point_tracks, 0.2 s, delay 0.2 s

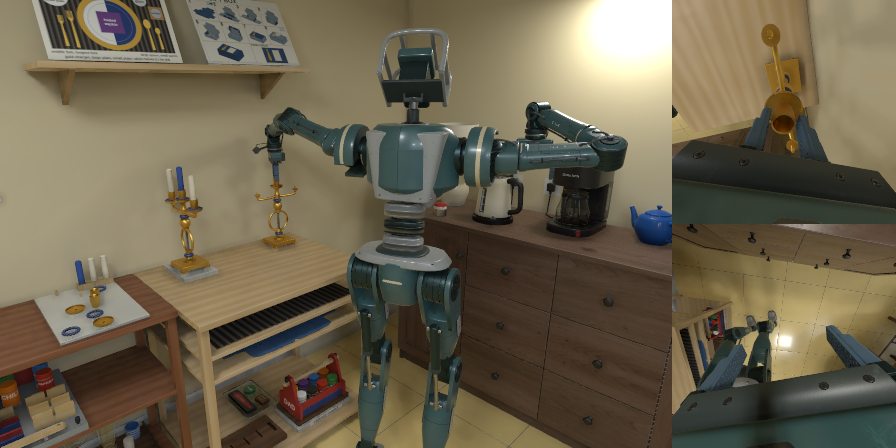R 663 -168 1535, 1 96 29, 89 12 -44, 110. L -273 -210 2060, 2 96 29, -25 -27 93, 35. Base. Camera 696, -2 -96 -28
0: (534.2, 137.8, 1.501)
1: (509.9, 172.3, 1.564)
2: (551.2, 175.0, 1.507)
10: (273.4, 150.4, 2.025)
11: (274.3, 175.8, 2.085)
12: (275.8, 178.0, 2.034)
base: (0.000, 0.000, 0.000)

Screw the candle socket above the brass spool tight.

0: (534.2, 137.9, 1.501)
1: (509.9, 172.3, 1.564)
2: (551.3, 175.1, 1.507)
10: (273.5, 150.5, 2.026)
11: (269.8, 176.6, 2.070)
12: (280.3, 177.3, 2.049)
